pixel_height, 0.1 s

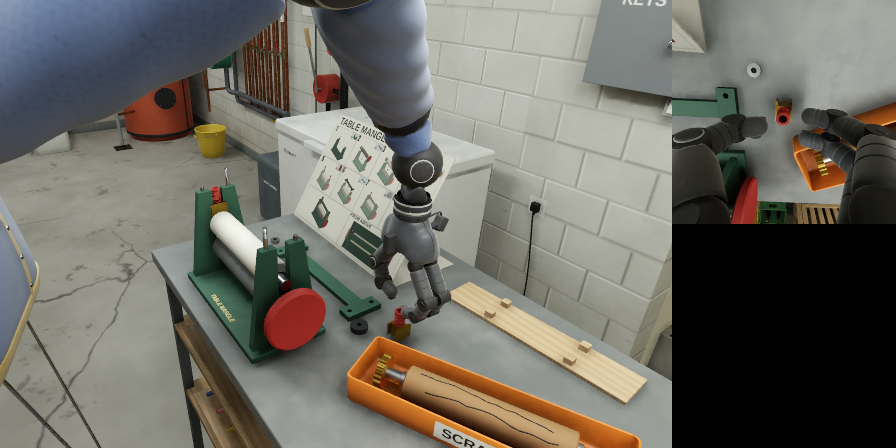R 125 506 689, -1 100 1, 55 1 -83, 38, tips 0 -31 158, 15 30 160, -15 29 160. Camera 581, 1 45 89, 100 -2 0

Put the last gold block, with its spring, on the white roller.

R400311058500500500501t500499500i500500500m500500500
